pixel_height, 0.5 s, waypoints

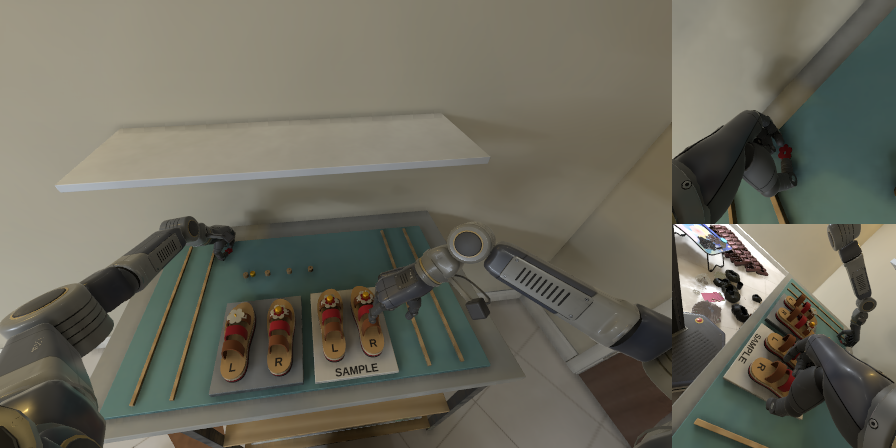R 119 531 276, 0 100 0, -99 0 -12, 43, tips 15 7 125, 15 87 125, 7 43 74, -10 40 66, -22 39 59. L -356 662 576, 0 100 0, -12 0 -99, 12, tips 17 -27 106, 18 -63 108, 6 -44 74, -10 -40 66, -21 -39 59. Base. Camera 669, 0 68 73, 100 0 0

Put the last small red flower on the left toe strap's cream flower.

R390316139500500500499t500499500m500500500r500500500l500500500 L228250011500500500488t501496499i501504499m500500495r500500494l500500495 B500500500
